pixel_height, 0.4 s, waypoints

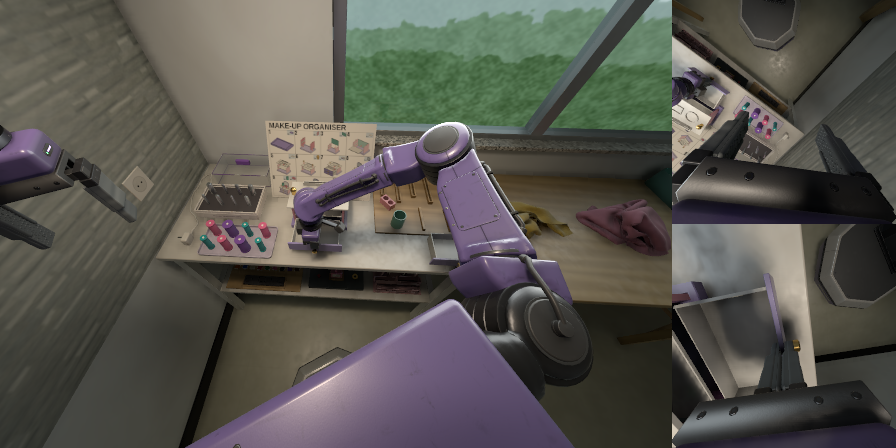R -72 660 387, 0 100 1, -6 1 -100, 5. L -355 258 186, 0 100 0, -90 0 -44, 94. Base. Head -26 54. Camera 727, 0 81 58, 100 0 0

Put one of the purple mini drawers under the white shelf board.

R314240066500500500495 L085222469 B500500500
